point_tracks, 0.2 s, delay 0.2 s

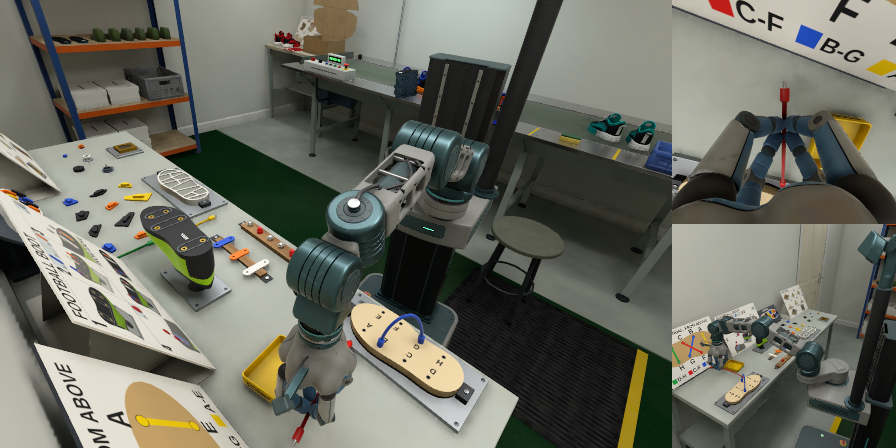R -36 279 555, -9 84 53, -37 -52 77, 8, tips 0 -12 157, 14 0 158, 0 15 159, -15 0 159. Base. Camera 609, 7 -82 -57
0: (317.0, 350.4, 0.492)
1: (315.1, 408.1, 0.545)
2: (309.5, 392.0, 0.566)
3: (0.000, -0.012, 0.157)
4: (0.014, 0.000, 0.158)
5: (0.000, 0.015, 0.159)
6: (-0.015, 0.000, 0.159)
base: (0.000, 0.000, 0.000)

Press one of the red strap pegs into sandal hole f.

0: (317.0, 351.1, 0.494)
1: (313.9, 406.5, 0.550)
2: (309.9, 395.0, 0.565)
3: (0.000, -0.011, 0.157)
4: (0.011, 0.000, 0.156)
5: (0.000, 0.011, 0.157)
6: (-0.011, 0.000, 0.157)
